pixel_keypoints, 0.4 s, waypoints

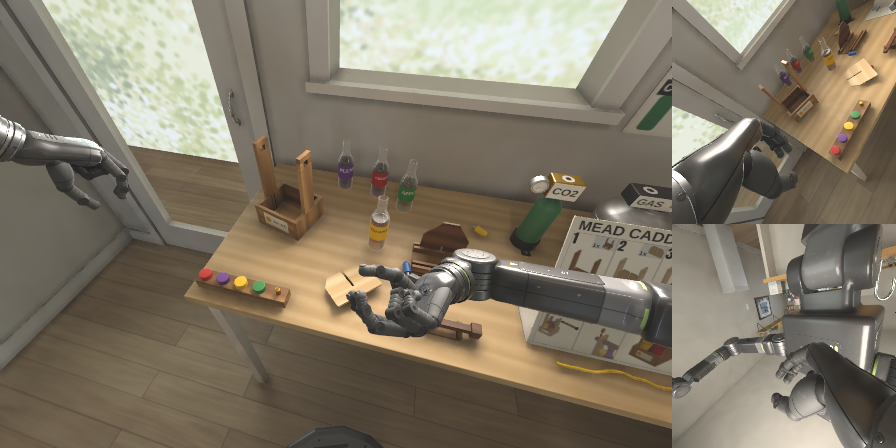R 36 80 370, -79 -49 -38, -31 84 -44, 20, tips 15 29 124, 23 64 125, 6 65 125, -10 40 66, -21 39 60. L -424 -51 523, -2 69 73, -66 54 -53, 28, tips 15 -25 124, 24 -68 125, 6 -68 125, -10 -40 66, -22 -39 59. Base. Head -5 46. Camera 655, 0 -69 -72

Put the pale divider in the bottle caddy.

R569634509524533657515545633t500500500m500499500r500500500l501500500 L227370500259466503283450497m500501500r500500500l500500499 B500500500
